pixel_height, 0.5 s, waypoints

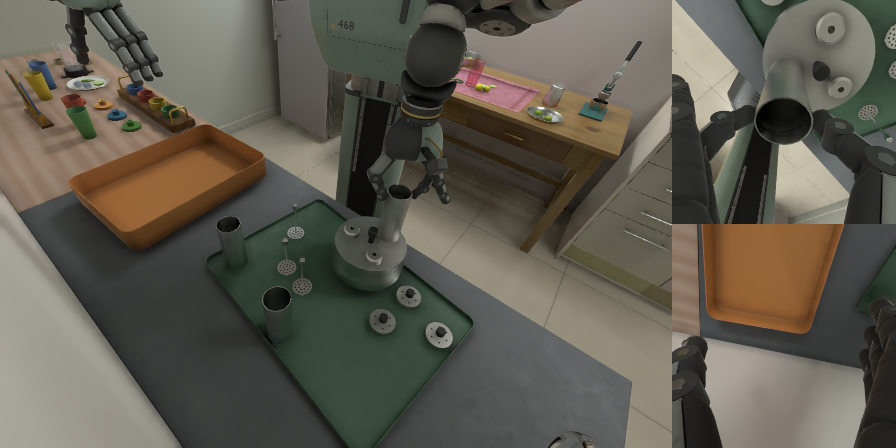R -385 223 598, 0 100 0, 93 0 -36, 126, tips 0 -75 145, 23 74 147, 0 74 147, -23 74 147. L 144 356 445, 2 100 1, -99 3 -15, 44, tips 0 31 144, 23 -82 144, 0 -30 147, -23 -82 144. Base. Camera 560, 5 71 70, 100 -7 0

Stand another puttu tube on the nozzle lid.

R112062337 L401182225500500500524t500513500i500482487m500488500r500485490 B500500500
